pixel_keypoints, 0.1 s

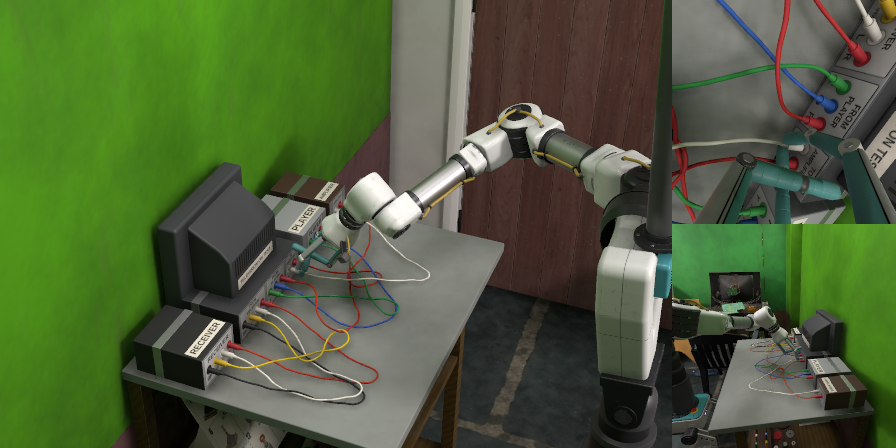R -71 107 2358, -49 57 65, -77 -64 -3, 33, tips 0 53 154, 8 1 199, -8 2 199. Base. Camera 1454, -1 -83 -56

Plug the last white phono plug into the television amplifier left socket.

R493523500475578500459559500i488501496m512500496 B500500500
